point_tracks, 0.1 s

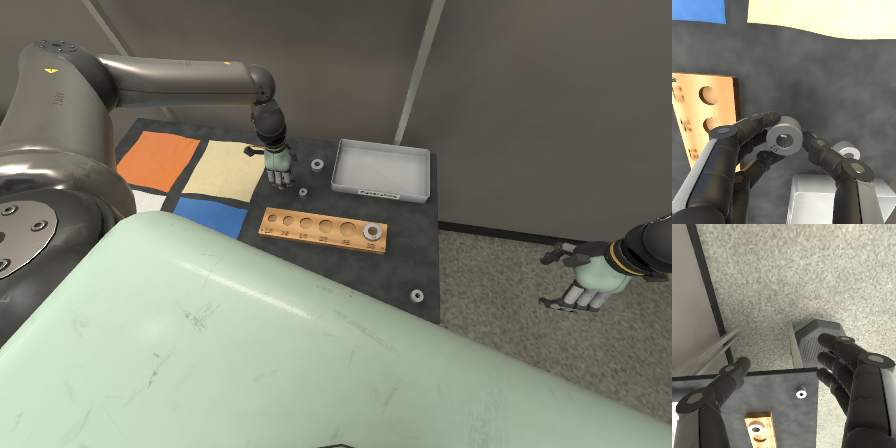R 474 124 542, 0 45 89, -16 88 -44, 77, tips 0 -48 145, 23 46 147, 0 47 147, -23 46 147. L -161 -146 794, 0 44 90, 17 -89 43, 33, tips 0 27 144, 23 -13 146, 0 -24 147, -23 -3 145. Base. Camera 734, 0 -44 -90
0: (605.4, 263.3, 0.434)
1: (546.8, 258.9, 0.563)
2: (556.9, 302.5, 0.520)
3: (0.000, -0.048, 0.145)
4: (0.023, 0.046, 0.147)
5: (0.000, 0.047, 0.147)
6: (-0.023, 0.046, 0.147)
10: (277.2, 151.5, 0.687)
11: (287.0, 171.0, 0.806)
12: (282.8, 184.4, 0.783)
13: (0.000, 0.027, 0.144)
14: (0.023, -0.013, 0.146)
15: (0.000, -0.024, 0.147)
16: (-0.023, -0.003, 0.145)
base: (0.000, 0.000, 0.000)

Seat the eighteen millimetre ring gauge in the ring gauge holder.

0: (605.3, 263.2, 0.435)
1: (546.7, 258.9, 0.563)
2: (556.8, 302.4, 0.520)
3: (0.000, -0.047, 0.145)
4: (0.023, 0.047, 0.147)
5: (0.000, 0.046, 0.147)
10: (282.2, 161.0, 0.670)
11: (290.9, 181.5, 0.786)
12: (287.8, 191.5, 0.769)
13: (0.000, 0.002, 0.135)
14: (0.023, 0.004, 0.139)
15: (0.000, -0.006, 0.141)
16: (-0.023, -0.001, 0.145)
